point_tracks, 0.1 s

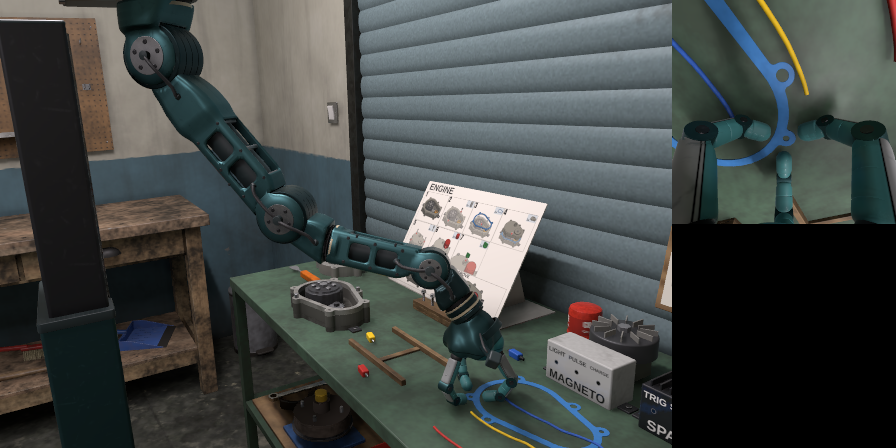R 235 301 928, 5 97 23, -91 -5 41, 34, tips 0 -25 136, 22 13 136, -22 12 136. Base. Camera 520, -5 -97 -24
0: (471.9, 333.3, 0.900)
1: (487.2, 400.4, 0.917)
2: (455.4, 394.6, 0.939)
3: (0.000, -0.025, 0.136)
4: (0.022, 0.013, 0.136)
5: (-0.022, 0.012, 0.136)
base: (0.000, 0.000, 0.000)

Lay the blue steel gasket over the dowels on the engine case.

0: (471.2, 334.5, 0.901)
1: (486.7, 401.5, 0.918)
2: (454.8, 395.7, 0.940)
5: (-0.022, 0.013, 0.136)
